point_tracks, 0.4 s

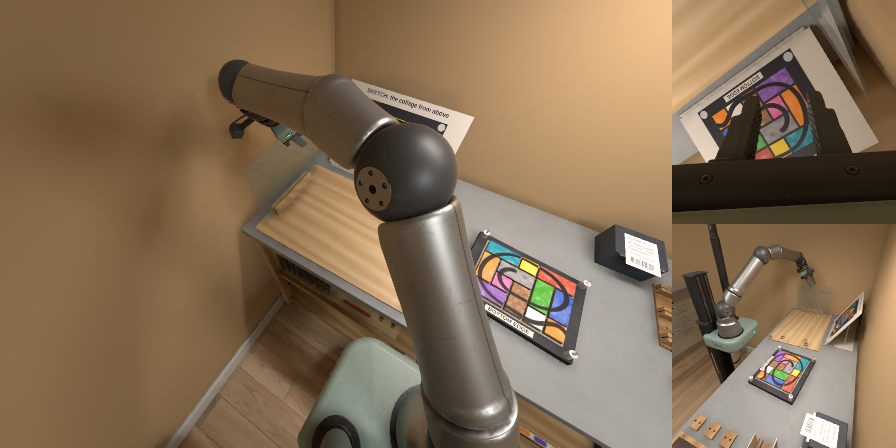R -100 -232 657, 30 7 95, -51 -83 22, 36. Base. Camera 690, 0 -57 -82
0: (272.3, 112.6, 0.543)
1: (302.2, 142.9, 0.651)
2: (292.0, 126.7, 0.663)
base: (0.000, 0.000, 0.000)

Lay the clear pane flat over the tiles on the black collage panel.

0: (250.4, 107.0, 0.564)
1: (287.5, 129.6, 0.669)
2: (271.2, 122.7, 0.685)
